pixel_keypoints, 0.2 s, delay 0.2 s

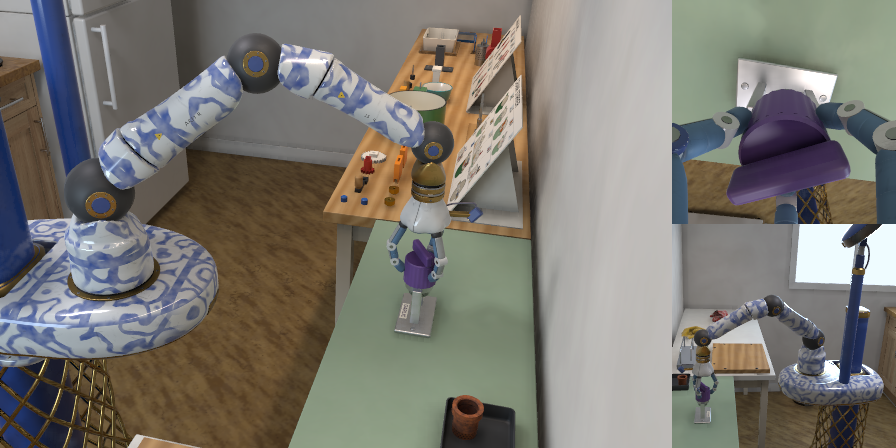R 163 79 1260, -1 87 49, -56 40 -72, 55, tips 0 -35 145, 32 16 146, -30 20 146. Camera 808, 2 -87 -49

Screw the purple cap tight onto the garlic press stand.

R589476500593548494575567506t500529488i462480478m534475479
